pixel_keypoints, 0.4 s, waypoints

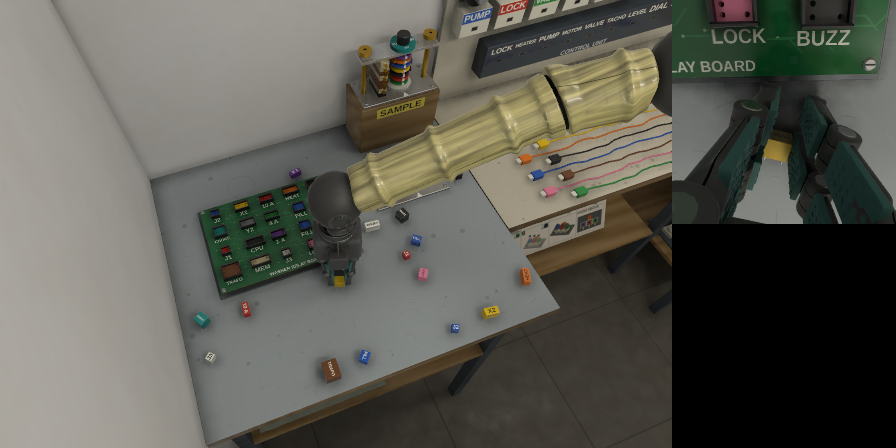R 5 87 937, 3 53 84, 100 -5 0, 18. Base. Camera 1679, -2 -54 -84

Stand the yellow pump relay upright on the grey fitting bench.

R514548437503571458521569459 B500500500
